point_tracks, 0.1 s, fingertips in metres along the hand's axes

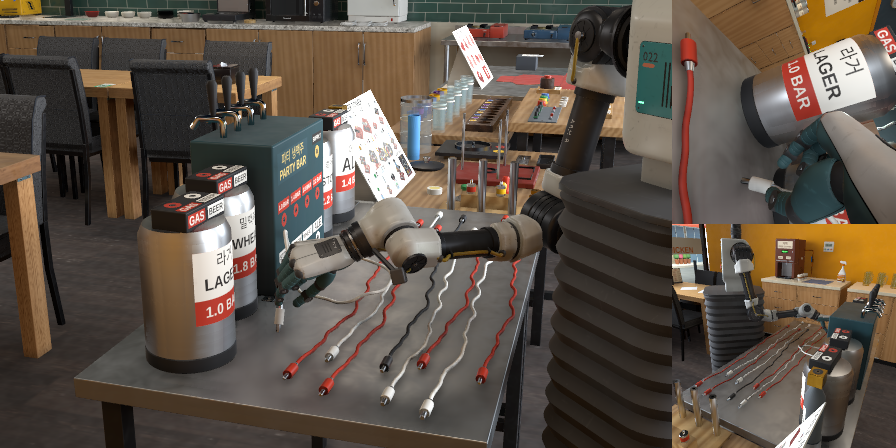R -80 132 1481, -51 70 50, -78 -13 -61, 12, tips 15 28 124, 15 66 126, 6 43 74, -10 40 66, -22 39 59. Base. Camera 630, 0 -95 -30
0: (323.5, 251.9, 1.421)
1: (296.0, 299.9, 1.491)
2: (281.2, 298.4, 1.471)
3 thumb: (0.015, 0.028, 0.124)
4 index: (0.015, 0.066, 0.126)
5 middle: (0.006, 0.043, 0.074)
6 ring: (-0.010, 0.040, 0.066)
7 little: (-0.022, 0.039, 0.059)
base: (0.000, 0.000, 0.000)

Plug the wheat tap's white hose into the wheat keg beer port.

0: (319.1, 261.4, 1.433)
1: (292.0, 309.4, 1.501)
2: (277.3, 308.0, 1.482)
6 ring: (-0.010, 0.041, 0.065)
